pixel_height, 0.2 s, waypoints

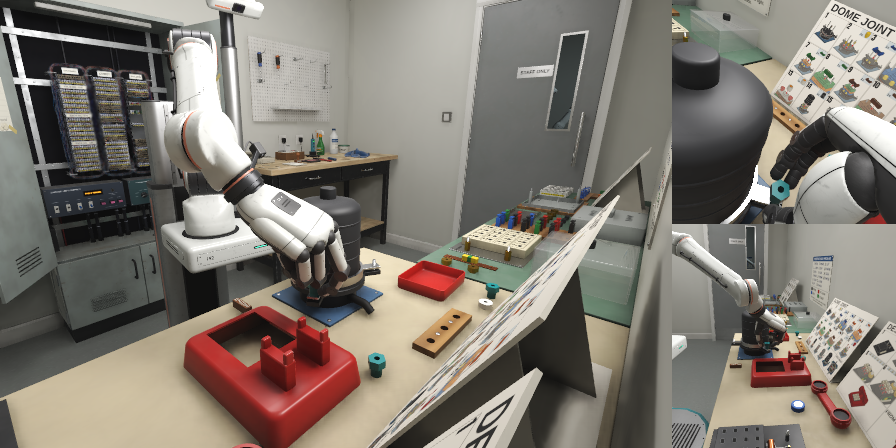R -41 273 565, 8 96 27, 94 1 -34, 30, tips 21 41 176, 33 92 178, 9 92 178, -14 57 93, -31 56 83. Base. Camera 361, 0 29 96, 100 -1 0

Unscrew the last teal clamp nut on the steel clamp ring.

R311279088498539500492t500504500i500496500m500494499r499500501l501500501 B500500500
